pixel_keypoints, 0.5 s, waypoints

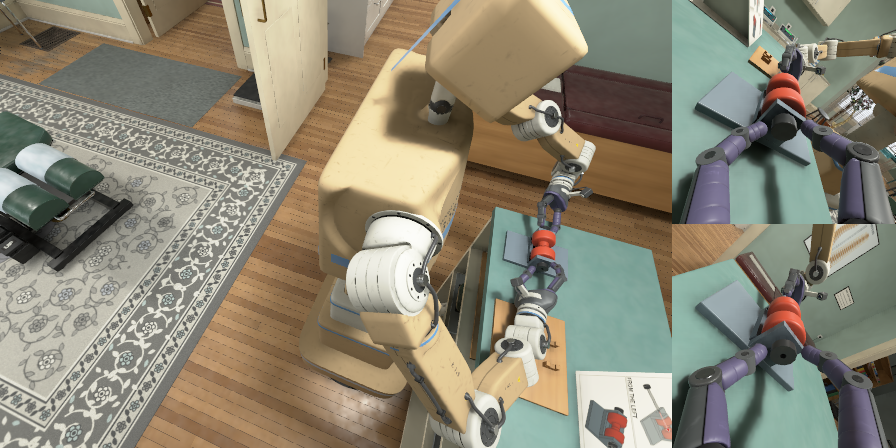R 545 119 835, 54 -60 59, 56 -27 -79, 36, tips 0 -26 146, 0 26 147. L 603 12 910, -52 78 -34, -67 -62 -40, 35, tips 0 26 145, 0 -26 146. Base. Camera 1656, 2 -57 -82

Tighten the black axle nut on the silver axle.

R696616501696567494712564507t500507499i500488497 L718458500705500506708509494t500490500i500511500 B500500499
